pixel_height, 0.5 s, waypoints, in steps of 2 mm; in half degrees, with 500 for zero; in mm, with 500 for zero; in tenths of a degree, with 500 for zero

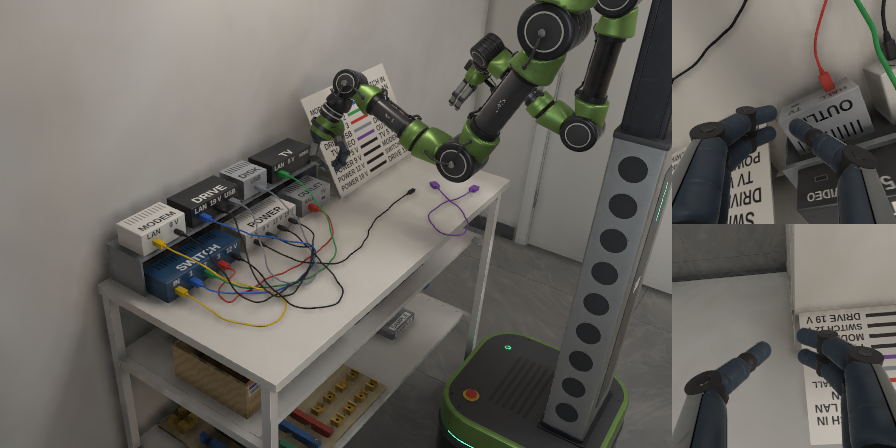R 406 794 2079, -36 90 26, -58 0 -82, 25, tips 0 -21 146, 12 20 146, -12 21 147. L 11 848 1719, 9 99 10, -94 12 -31, 11, tips 0 13 143, 12 -15 145, -12 -14 145. Base. Camera 1764, 2 51 86, 100 -3 0

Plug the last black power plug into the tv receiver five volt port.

R458101485500500500501t500500500i500500500m500500500 L383169437504572508509t500506502i500497501m500496501 B500500500
